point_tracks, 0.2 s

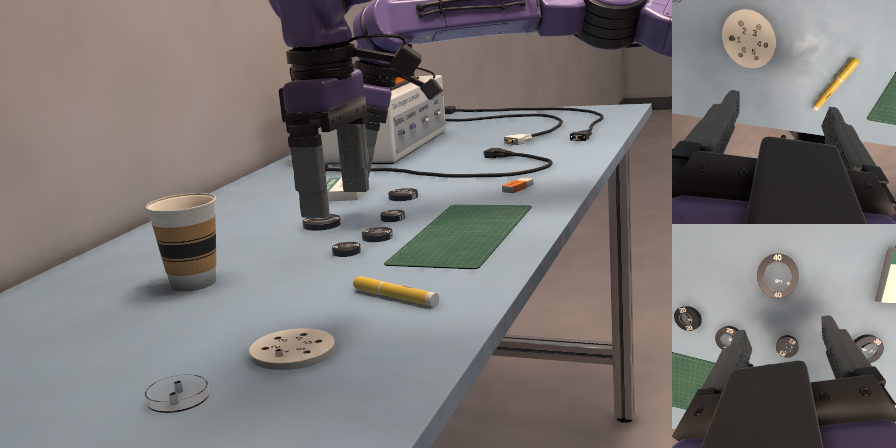R 36 -93 1426, -17 95 25, -1 -26 97, 80. L 0 -33 979, 10 96 26, 41 -28 87, 94. Camera 380, -10 -96 -26
0: (372.9, 84.4, 1.396)
1: (359.7, 168.7, 1.378)
2: (357.5, 155.8, 1.475)
10: (322.5, 77.2, 0.948)
11: (356.1, 178.5, 1.029)
12: (311.3, 205.9, 0.930)

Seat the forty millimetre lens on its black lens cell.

0: (385.7, 76.9, 1.395)
1: (378.1, 161.9, 1.377)
2: (374.7, 149.3, 1.474)
10: (322.6, 77.1, 0.948)
11: (356.1, 178.4, 1.029)
12: (311.3, 205.7, 0.930)
